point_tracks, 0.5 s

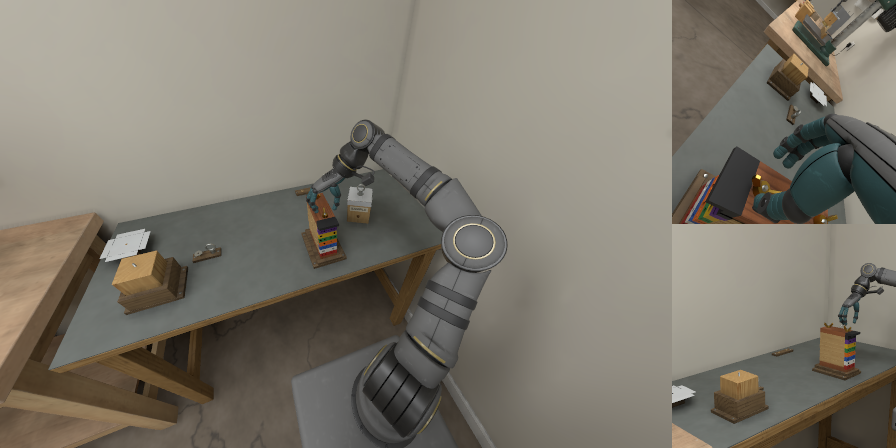R -30 -47 629, 0 72 69, -99 8 -8, 38, tips 13 14 104, 20 65 106, 5 65 105. Base. Camera 631, 0 -72 -69
0: (322.6, 168.4, 0.545)
1: (334.6, 205.7, 0.631)
2: (314.0, 207.2, 0.626)
3: (0.013, 0.014, 0.104)
4: (0.020, 0.065, 0.106)
5: (0.005, 0.065, 0.105)
base: (0.000, 0.000, 0.000)

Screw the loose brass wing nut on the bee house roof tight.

0: (331.5, 161.0, 0.467)
1: (345.0, 204.7, 0.553)
2: (319.1, 206.5, 0.548)
3: (0.013, 0.011, 0.104)
4: (0.020, 0.067, 0.105)
5: (0.005, 0.067, 0.105)
